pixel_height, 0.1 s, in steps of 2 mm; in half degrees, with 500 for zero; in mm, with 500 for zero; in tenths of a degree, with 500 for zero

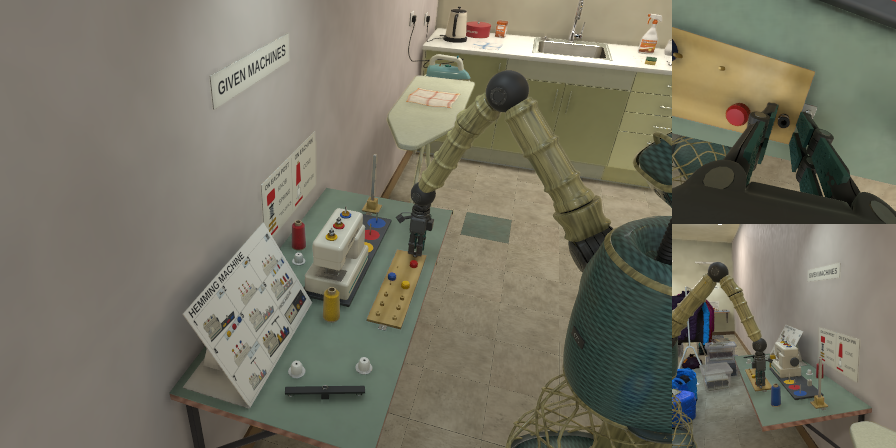R 318 1144 1648, -1 100 0, 34 0 94, 28. Base. Camera 1933, 1 54 84, 100 -2 0

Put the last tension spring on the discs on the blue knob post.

R415250387500500500500 B500500500
